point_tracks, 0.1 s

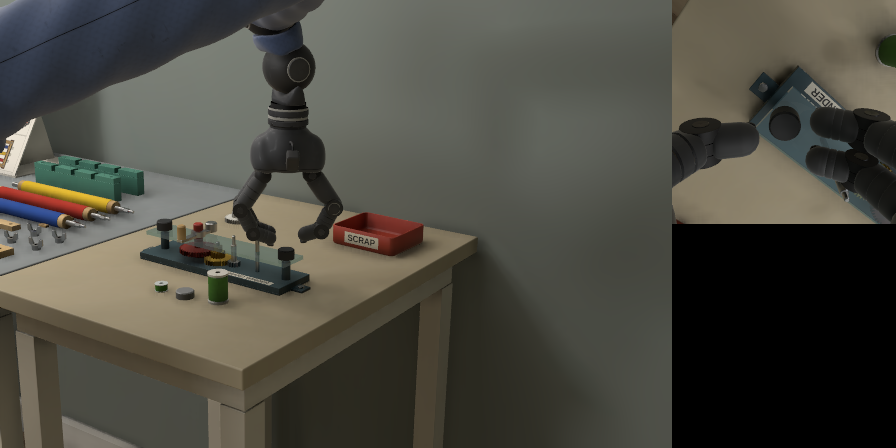R -75 25 1409, -3 96 28, -100 0 -8, 33, tips 0 -28 158, 15 27 160, -15 27 160. Base. Camera 506, 2 -96 -29
0: (286.7, 162.5, 1.375)
1: (303.0, 239.2, 1.411)
2: (268.6, 239.2, 1.406)
3: (0.000, -0.028, 0.158)
4: (0.015, 0.027, 0.160)
5: (-0.015, 0.027, 0.160)
base: (0.000, 0.000, 0.000)

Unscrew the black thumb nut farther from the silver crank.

0: (286.7, 164.8, 1.376)
1: (303.1, 241.3, 1.412)
2: (268.8, 241.4, 1.408)
